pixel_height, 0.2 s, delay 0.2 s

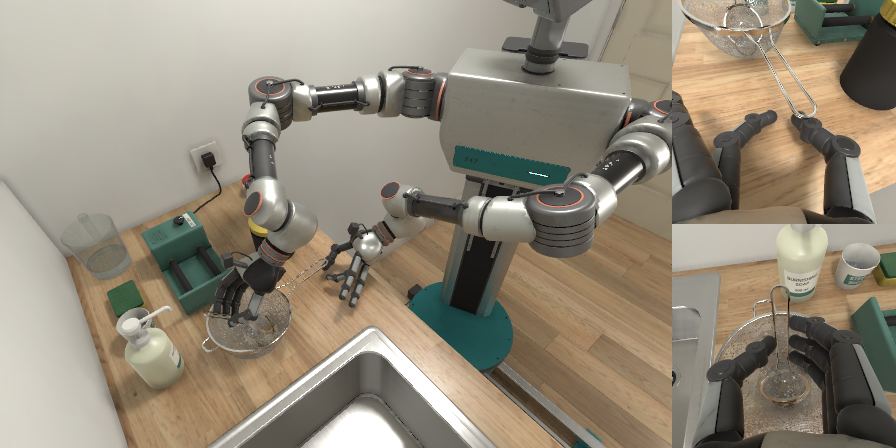R -251 658 441, -61 66 -43, -58 0 82, 12, tips 0 -17 145, 23 14 146, 0 13 146, -23 11 146. L -53 728 606, -83 47 -29, -33 0 94, 15, tips 0 17 145, 23 -102 129, 0 -15 147, -23 -103 129. Base. Camera 769, -3 68 73, 100 5 0

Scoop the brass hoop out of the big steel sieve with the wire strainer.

R231311113500500500488t500522490i500489496m500487495r500486493 L329270041500500500499t500500500i500500500m500500500r500500500 B500500500
